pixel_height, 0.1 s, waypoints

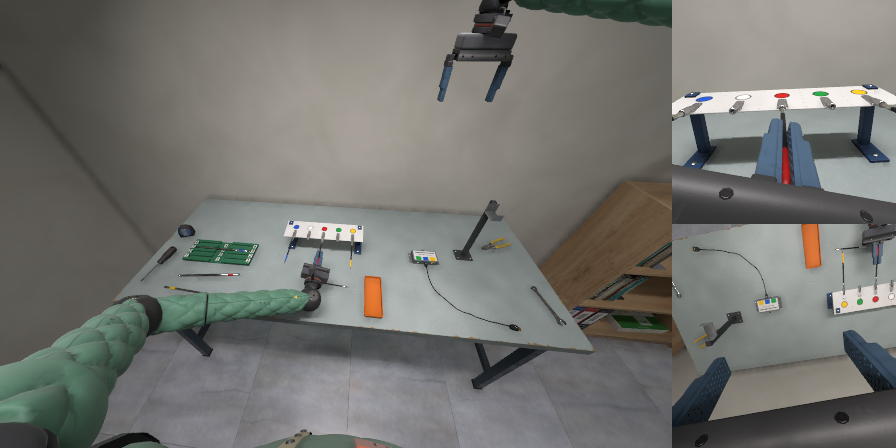R 328 139 637, 0 100 0, -100 0 4, 110. L -74 759 644, 13 -9 99, 96 27 -10, 5. Camera 880, 0 67 74, 100 0 0

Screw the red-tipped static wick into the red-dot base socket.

R465095741500500500500 L318253121505499558495
